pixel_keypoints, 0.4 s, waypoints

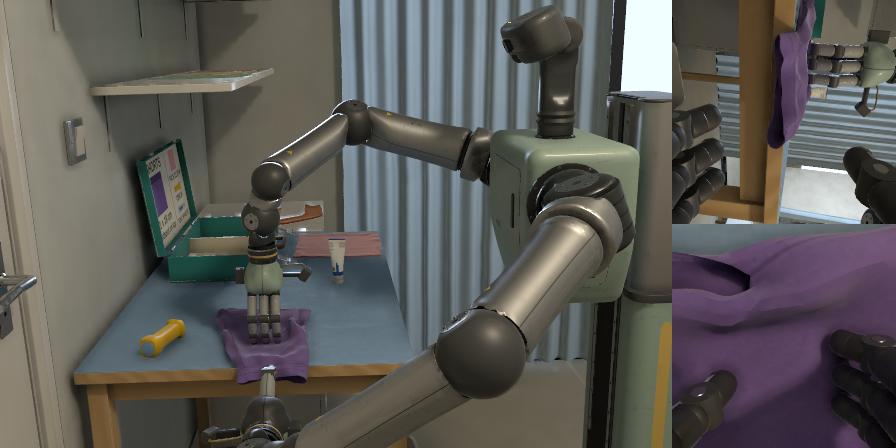R -141 215 1444, 3 97 23, 3 23 -97, 60, tips 0 -40 145, 23 37 147, 0 38 147, -23 38 147. L -107 293 1178, -1 -15 99, -3 -99 -15, 77, tips 0 48 145, 23 -47 147, 0 -46 146, -23 -47 147. Base. Camera 1352, -3 -97 -24

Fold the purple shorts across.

R427573501432646499430667504t500499499i500501500m500499500r500498500 L428796527433714525436787523t500498500i500503500m500503500r500503500 B500500500
